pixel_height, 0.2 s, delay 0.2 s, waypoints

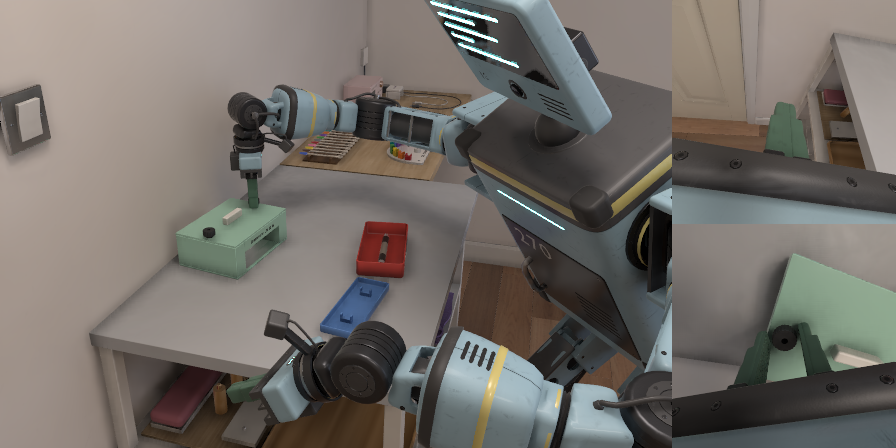R -192 590 1381, 1 100 0, 11 0 -99, 32. L -128 559 673, -78 51 36, 42 0 91, 0. Base. Camera 683, 0 43 90, 100 0 0

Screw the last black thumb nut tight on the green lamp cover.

R253198094500524500468 L239391124501500501500
